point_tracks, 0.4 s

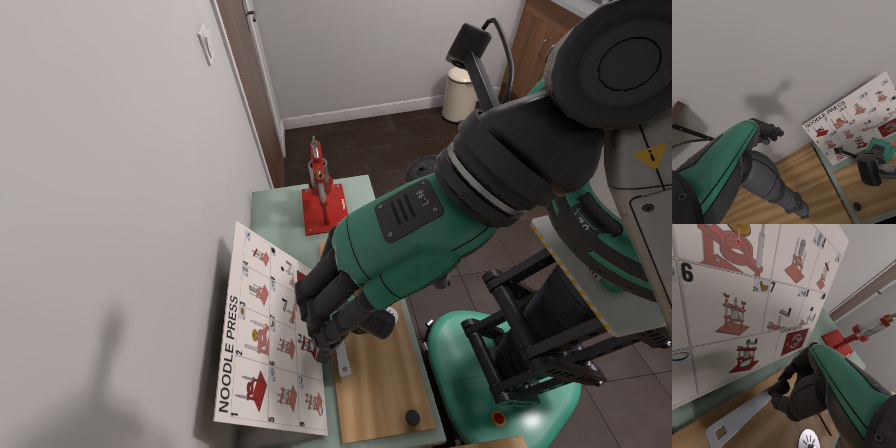R 0 245 790, 8 65 76, -65 -54 53, 8, tips 15 29 124, 15 60 126, 7 44 65, -10 40 58, -21 40 53. L 39 61 308, 9 65 75, 98 -18 5, 96, tips 15 12 123, 21 -106 124, 4 -106 125, -13 -107 122, -28 -104 102. Base. Camera 837, -9 -65 -75
0: (330.5, 303.0, 0.700)
1: (338.9, 331.0, 0.783)
2: (331.3, 322.6, 0.798)
3: (0.015, 0.029, 0.124)
4: (0.015, 0.060, 0.126)
5: (0.007, 0.044, 0.065)
6: (-0.010, 0.040, 0.058)
7: (-0.021, 0.040, 0.053)
10: (379.3, 196.9, 0.218)
11: (438.6, 277.8, 0.311)
12: (315.5, 301.8, 0.306)
13: (0.015, 0.012, 0.123)
14: (0.021, -0.106, 0.124)
15: (0.004, -0.106, 0.125)
16: (-0.013, -0.107, 0.122)
17: (-0.028, -0.104, 0.102)
base: (0.000, 0.000, 0.000)

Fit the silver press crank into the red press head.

0: (324.9, 259.5, 0.690)
1: (332.7, 291.6, 0.775)
2: (327.3, 286.0, 0.786)
3: (0.017, 0.049, 0.118)
4: (0.018, 0.041, 0.119)
5: (0.007, 0.045, 0.063)
6: (-0.010, 0.043, 0.056)
7: (-0.021, 0.041, 0.052)
10: (379.6, 195.9, 0.218)
11: (438.7, 277.2, 0.311)
12: (315.7, 301.1, 0.306)
